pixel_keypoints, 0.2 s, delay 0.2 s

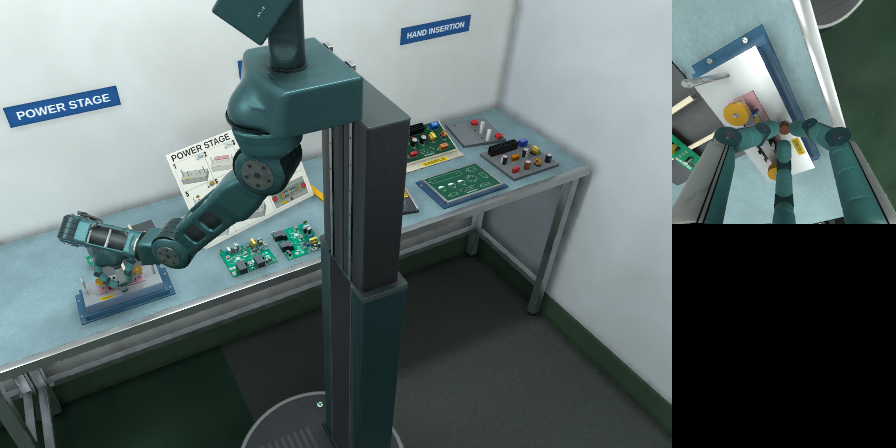R -567 156 1526, 1 78 62, -47 55 -69, 16, tips 0 -16 152, 14 8 152, -15 9 151. Base. Camera 1145, -1 -78 -62

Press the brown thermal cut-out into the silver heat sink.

R275535498290580496282590500t500501500i500499500m502499501 B500500500
